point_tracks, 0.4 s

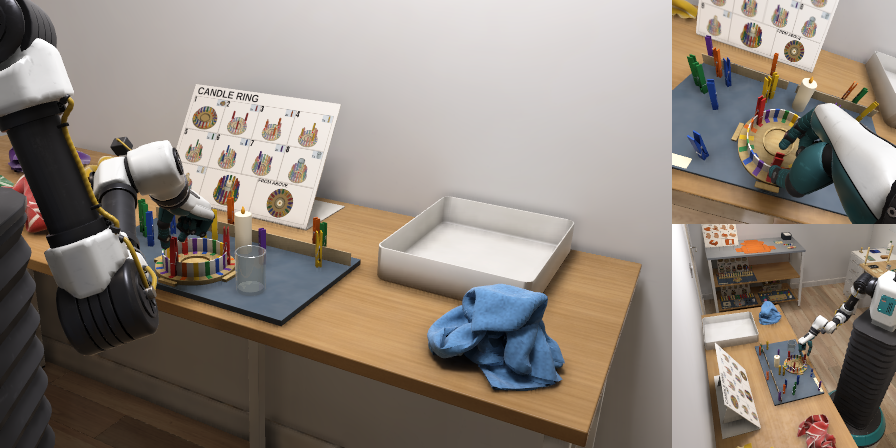R -292 27 1277, -32 78 53, 57 -29 77, 13, tips 15 27 124, 15 66 125, 6 44 68, -10 40 59, -21 39 54. Base. Camera 586, 3 -93 -36
0: (188.0, 184.0, 1.213)
1: (166.9, 240.6, 1.264)
2: (180.5, 235.1, 1.290)
3: (0.015, 0.027, 0.124)
4: (0.015, 0.066, 0.125)
5: (0.006, 0.044, 0.068)
6: (-0.010, 0.040, 0.059)
7: (-0.021, 0.039, 0.054)
base: (0.000, 0.000, 0.000)

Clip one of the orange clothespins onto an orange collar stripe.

0: (187.8, 172.1, 1.213)
1: (167.3, 229.8, 1.263)
2: (179.4, 224.7, 1.287)
3: (0.015, 0.030, 0.124)
4: (0.015, 0.065, 0.125)
5: (0.006, 0.044, 0.074)
6: (-0.010, 0.040, 0.066)
7: (-0.021, 0.039, 0.060)
